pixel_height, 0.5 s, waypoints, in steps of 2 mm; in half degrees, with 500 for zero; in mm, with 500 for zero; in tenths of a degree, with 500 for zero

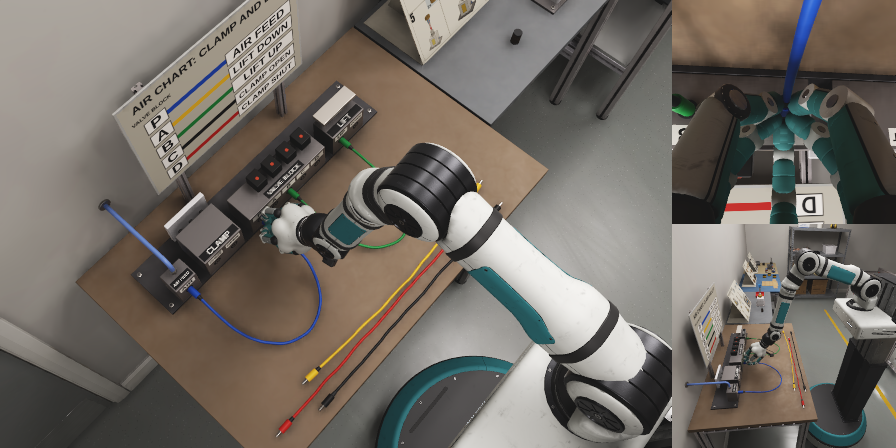R -131 1354 552, -54 75 39, -84 -53 -12, 7, tips 0 -14 146, 15 -2 147, 6 7 145, -7 9 146, -9 -3 145. Base. Camera 2264, 0 93 38, 100 0 0

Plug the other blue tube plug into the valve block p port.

R270223455500500500493t500506497i491500496m497497498r503496498l504502498 B500500500
